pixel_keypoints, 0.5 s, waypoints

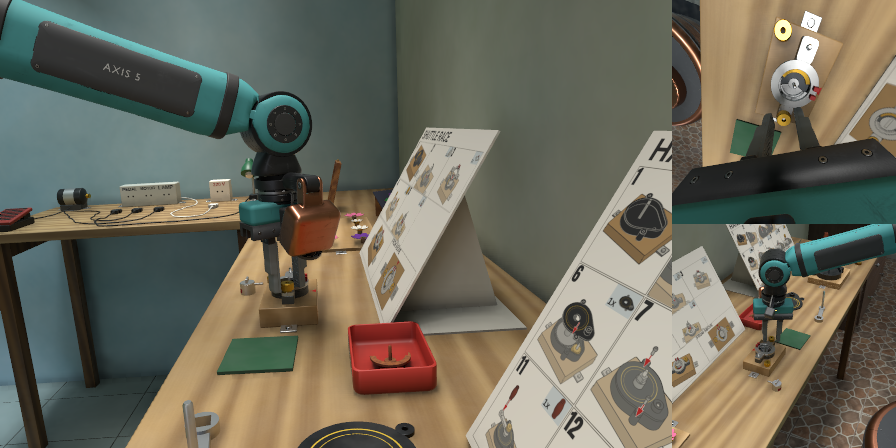R -71 83 708, 5 98 20, 84 -16 52, 29. Camera 284, -5 -98 -20

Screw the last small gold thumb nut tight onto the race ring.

R440440515438568503456554525
